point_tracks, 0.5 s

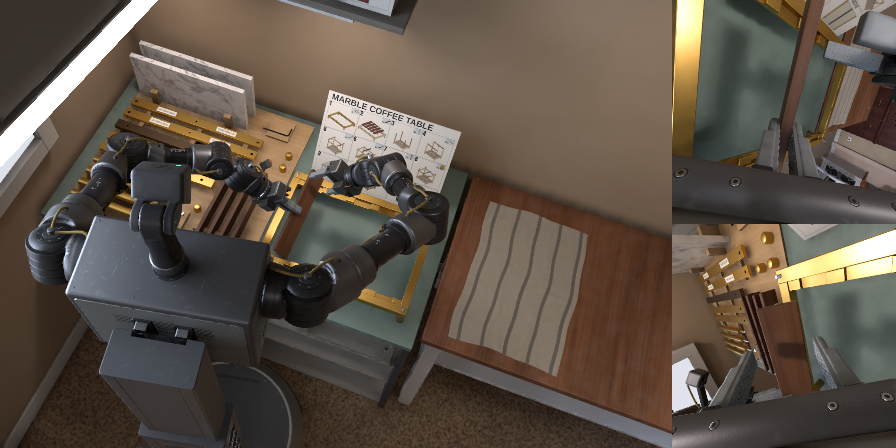R -41 -118 1962, -70 11 71, 63 58 52, 66. L -118 -41 1937, 67 44 59, 70 -12 -71, 11. Base. Camera 1849, 5 -49 -87
0: (350.2, 175.9, 1.877)
1: (311.6, 173.7, 1.940)
2: (330.2, 191.4, 1.985)
10: (263.7, 189.5, 1.866)
11: (297.7, 208.3, 1.926)
12: (290.6, 209.7, 1.948)
base: (0.000, 0.000, 0.000)

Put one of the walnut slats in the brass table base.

0: (340.8, 178.2, 1.903)
1: (303.2, 175.8, 1.967)
2: (321.8, 193.5, 2.011)
10: (263.4, 189.5, 1.866)
11: (296.2, 208.6, 1.930)
12: (291.6, 209.5, 1.944)
